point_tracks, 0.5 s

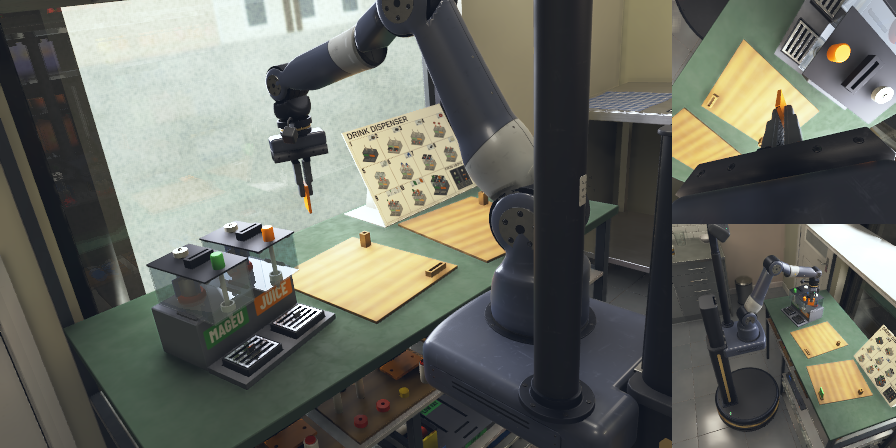R -64 -72 1144, 13 92 37, -96 21 -18, 5. Base. Camera 620, -13 -92 -37
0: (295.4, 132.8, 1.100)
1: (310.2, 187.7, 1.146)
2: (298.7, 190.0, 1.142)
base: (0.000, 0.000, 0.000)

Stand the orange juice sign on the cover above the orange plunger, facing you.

0: (264.2, 123.8, 1.078)
1: (279.6, 180.8, 1.120)
2: (270.3, 181.6, 1.124)
